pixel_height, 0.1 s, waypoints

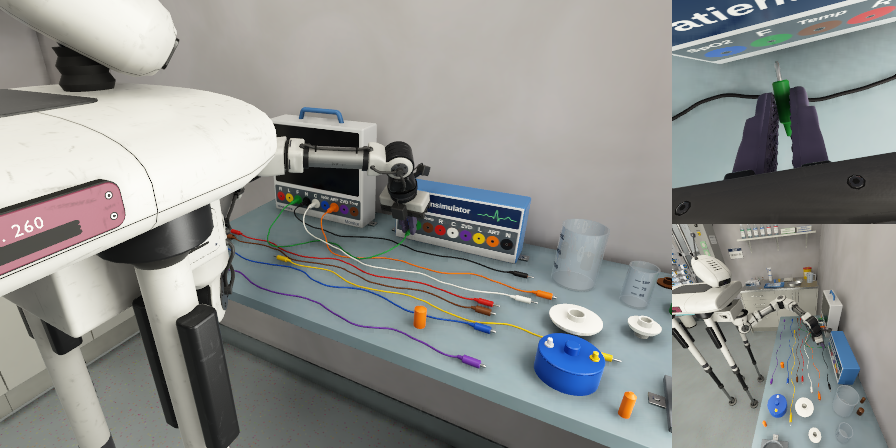R 178 475 996, 21 91 35, 85 1 -53, 11. Base. Camera 535, -1 42 91, 100 2 0

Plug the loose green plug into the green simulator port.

R408227060500500500490 B500500500
